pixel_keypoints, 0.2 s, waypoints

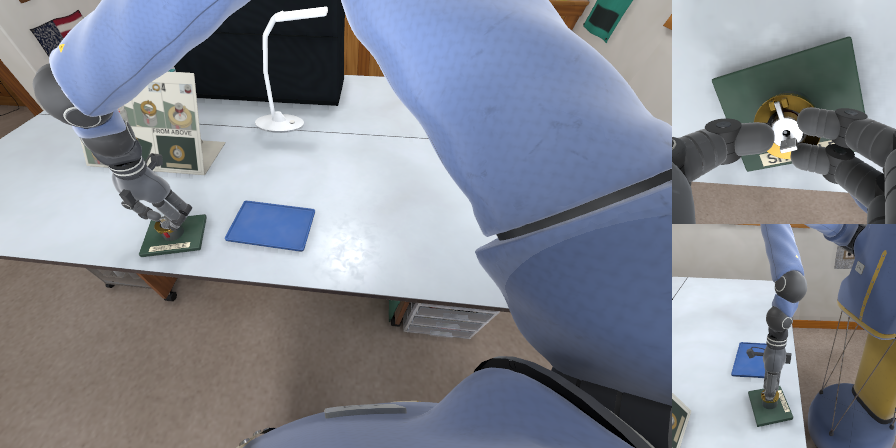R -440 -9 718, -11 57 81, 97 23 -3, 14, tips 0 -19 159, 15 19 160, -15 16 160. Base. Camera 612, 0 -64 -77

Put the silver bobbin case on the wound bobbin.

R305443509325493503332496501t500512492i500487493m500491496 B500500500
